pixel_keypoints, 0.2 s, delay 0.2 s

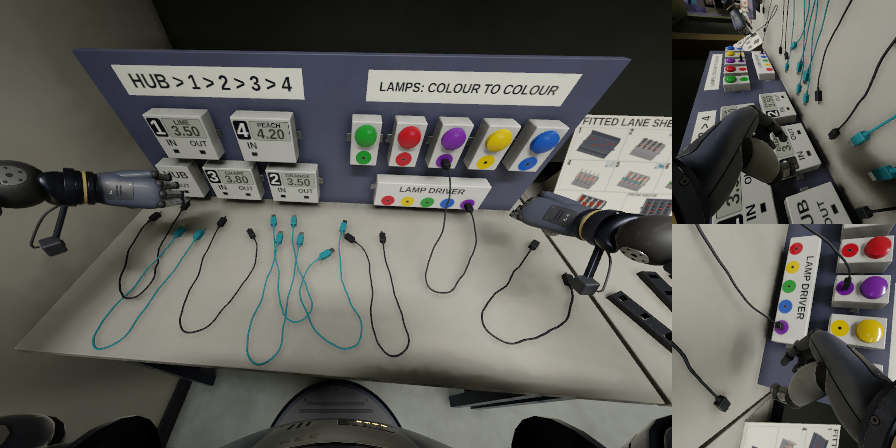R 469 -8 544, 48 3 88, -77 -48 43, 18, tips 15 24 124, 15 70 126, 7 43 74, -10 41 66, -22 39 59. L -382 -61 534, 5 -11 99, -100 -5 5, 17, tips 15 -24 124, 15 -70 125, 6 -43 74, -10 -40 66, -21 -40 59. Base. Head 0 48. Camera 1326, 0 -67 -74

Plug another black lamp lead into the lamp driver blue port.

R716518569713526544696513547t500500500i500500500m500500500r500500500l501500499 L291460500334460500347461500i501501500m500500500r500500500l499500500 B500500500
